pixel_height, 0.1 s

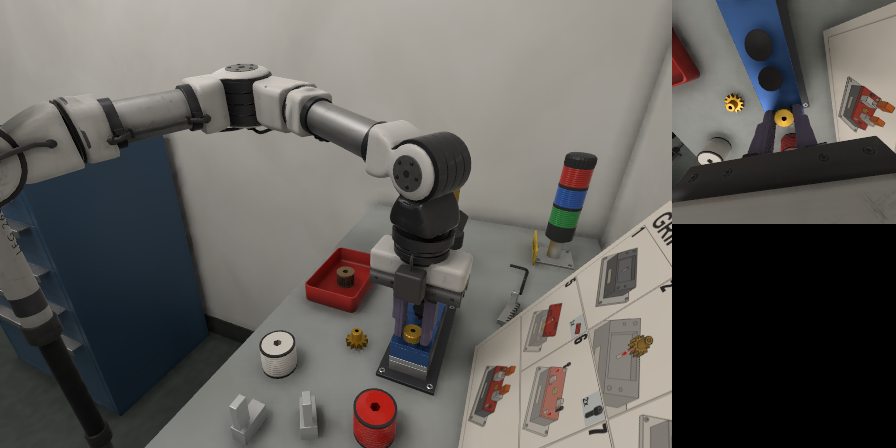R 96 336 365, 0 100 0, 87 0 -49, 24. Base. Camera 409, -1 44 90, 100 2 0

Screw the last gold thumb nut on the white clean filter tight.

R411328074500556501476
